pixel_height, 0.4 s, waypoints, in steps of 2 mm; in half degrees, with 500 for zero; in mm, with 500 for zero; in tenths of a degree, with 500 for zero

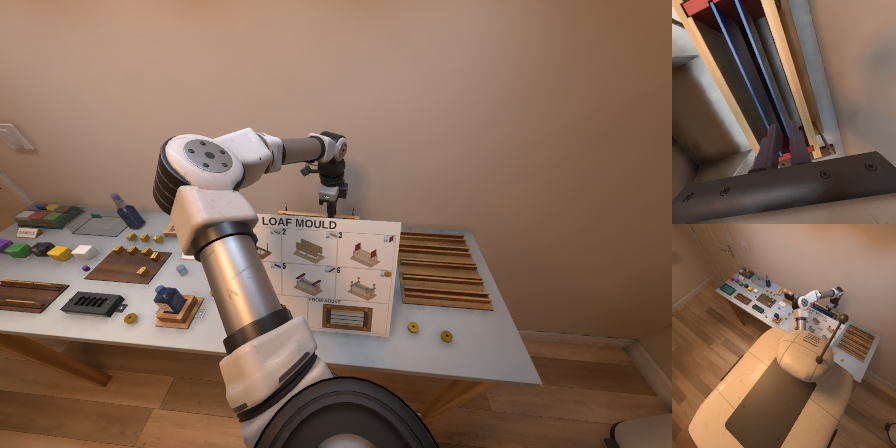R -13 487 569, -1 100 0, 23 0 97, 14. Base. Camera 1487, 0 68 73, 100 0 0

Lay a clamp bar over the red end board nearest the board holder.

R354210508499560500528 B500500500
